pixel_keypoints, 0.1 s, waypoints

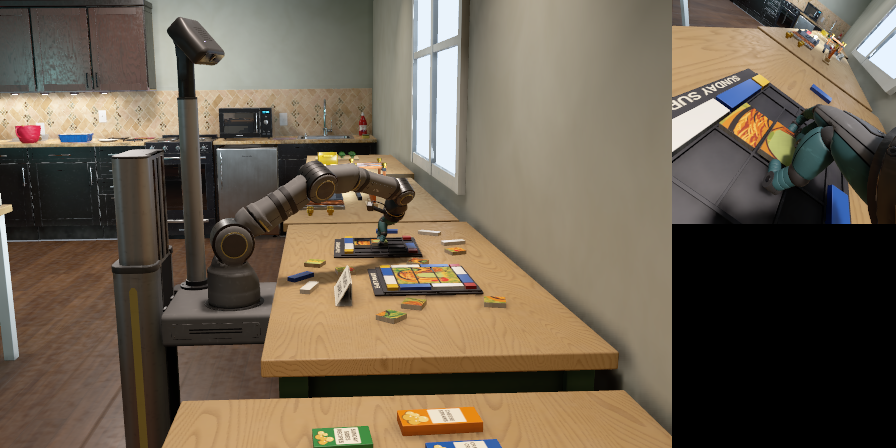R 130 64 2097, -23 95 18, -1 -19 98, 28, tips 13 12 91, 13 68 91, 5 38 53. Base. Camera 476, -1 -98 -19

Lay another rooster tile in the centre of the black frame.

R551474500542532503541529497t500504499i501494499m500499501 B500500500
